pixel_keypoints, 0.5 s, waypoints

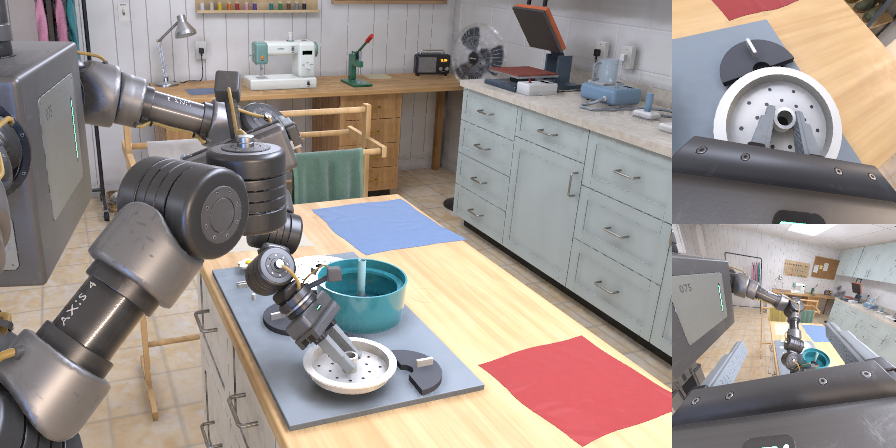R -119 -93 830, -19 -29 94, 92 -38 6, 110. L 25 237 1225, 67 74 4, -32 33 -89, 26. Base. Camera 713, 2 -93 -36

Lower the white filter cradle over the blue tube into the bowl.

R405413500 L472540505515619513520606507 B500500500
